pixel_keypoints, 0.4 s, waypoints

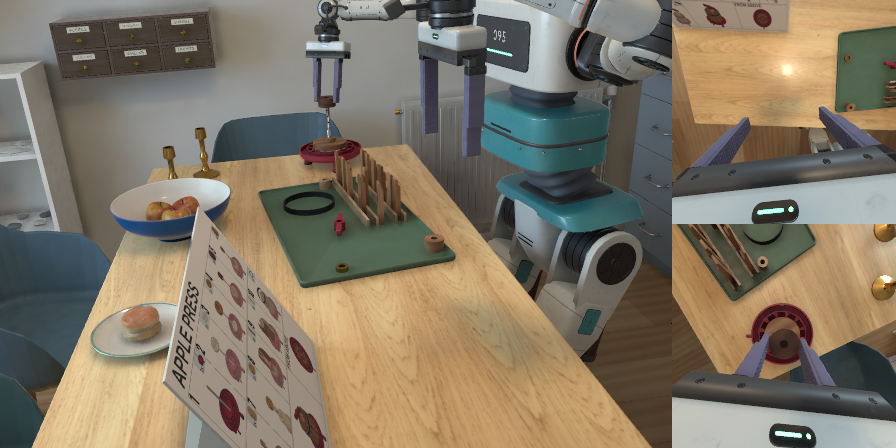R -28 -380 1964, -3 98 22, -89 -13 44, 53. L 176 -136 1000, 6 92 40, -30 -36 88, 128. Base. Camera 640, -6 -92 -40

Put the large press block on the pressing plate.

R492269507499329508481328506 L613250500 B500500500
